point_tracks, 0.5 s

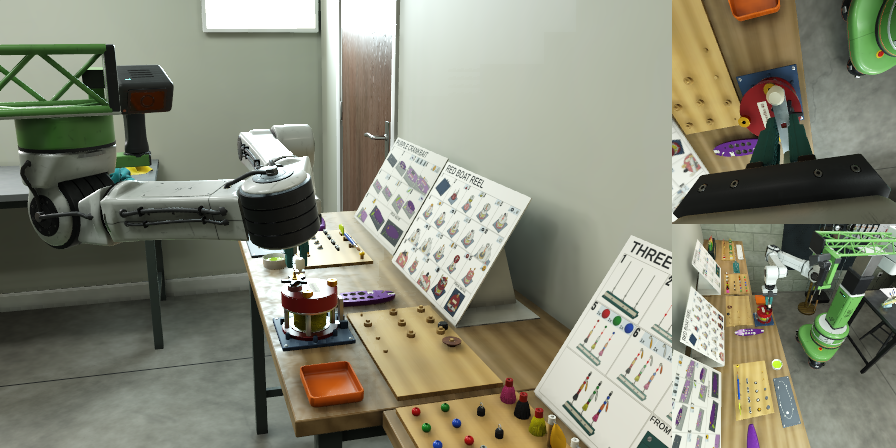R -77 69 1243, 1 96 27, -98 7 -21, 17. Base. Camera 564, -1 -96 -27
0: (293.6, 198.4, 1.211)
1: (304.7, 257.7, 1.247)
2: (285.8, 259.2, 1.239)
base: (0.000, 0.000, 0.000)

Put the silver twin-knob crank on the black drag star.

0: (292.2, 202.3, 1.216)
1: (298.6, 261.4, 1.252)
2: (288.5, 262.2, 1.247)
